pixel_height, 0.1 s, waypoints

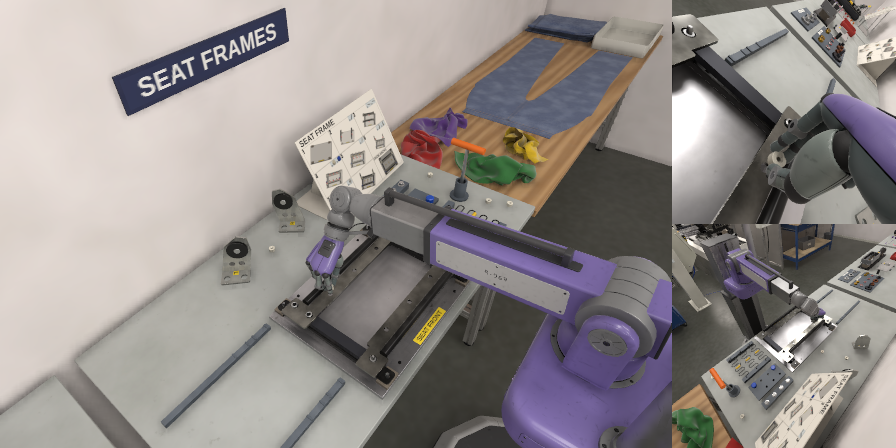R -55 902 745, 0 100 0, -56 0 -83, 10, tips 16 34 122, 24 60 122, 6 58 123, -8 28 64, -17 31 57. Base. Camera 999, -3 68 74, 100 4 0

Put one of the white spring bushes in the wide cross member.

R329289076500501499490t500511496i499496499m500494498r500500499l501500502 B501500500
